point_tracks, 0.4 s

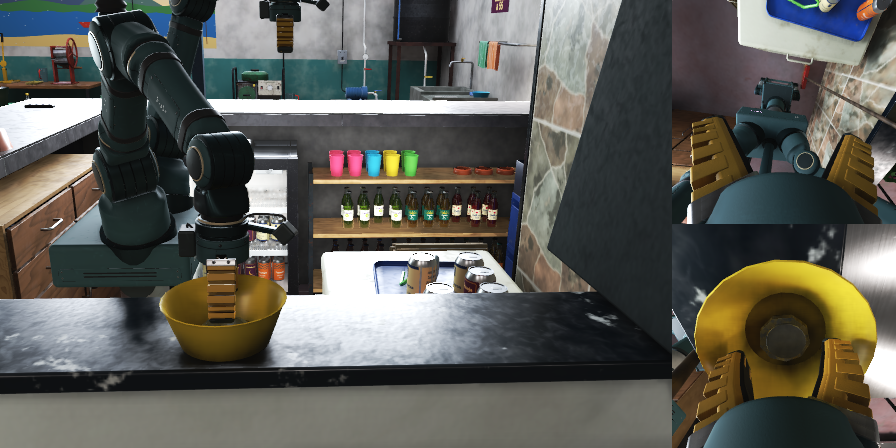R -154 105 840, -4 95 32, 11 32 -94, 69. L -114 -389 1379, -1 95 30, 6 30 -95, 87. Camera 1469, 1 -95 -30
0: (221.2, 216.1, 0.802)
1: (225.0, 285.9, 0.882)
2: (221.1, 314.0, 0.798)
10: (284.0, -6.4, 1.343)
11: (284.2, 51.2, 1.328)
12: (285.0, 49.5, 1.430)

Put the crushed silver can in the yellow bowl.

0: (218.0, 149.6, 0.775)
1: (222.7, 225.8, 0.863)
2: (217.5, 253.3, 0.762)
10: (283.9, -6.4, 1.343)
11: (284.2, 51.2, 1.328)
12: (285.0, 49.5, 1.430)
